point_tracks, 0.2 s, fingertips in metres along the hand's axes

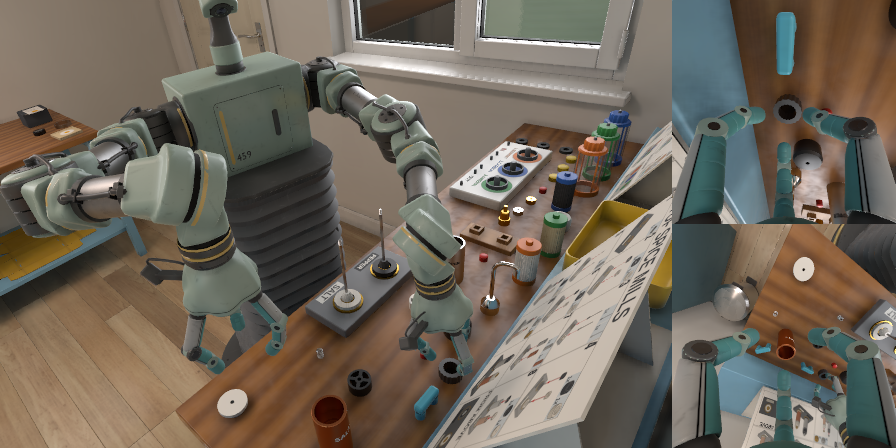R -124 157 587, 12 82 56, 66 -49 57, 64, tips 0 -40 146, 34 20 147, -34 20 147. L 194 217 753, 28 81 51, -94 12 32, 50, tips 0 33 147, 28 -17 147, -28 -16 147. Base. Camera 680, -11 -82 -56
0: (216.8, 272.9, 0.520)
1: (215.3, 363.1, 0.563)
2: (264.9, 322.4, 0.611)
3 thumb: (0.000, -0.040, 0.146)
4 index: (0.034, 0.020, 0.147)
5 middle: (-0.034, 0.020, 0.147)
10: (438.5, 300.5, 0.691)
11: (429.1, 352.3, 0.764)
12: (471.3, 351.2, 0.742)
13 thumb: (0.000, 0.033, 0.147)
14 index: (0.028, -0.017, 0.147)
15 middle: (-0.028, -0.016, 0.147)
base: (0.000, 0.000, 0.000)

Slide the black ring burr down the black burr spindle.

0: (217.1, 272.8, 0.520)
1: (215.4, 363.2, 0.563)
2: (265.1, 322.4, 0.611)
4 index: (0.035, 0.020, 0.147)
5 middle: (-0.035, 0.020, 0.147)
10: (438.6, 311.3, 0.706)
11: (429.3, 361.1, 0.779)
12: (470.8, 360.3, 0.756)
14 index: (0.029, -0.017, 0.147)
15 middle: (-0.029, -0.016, 0.147)
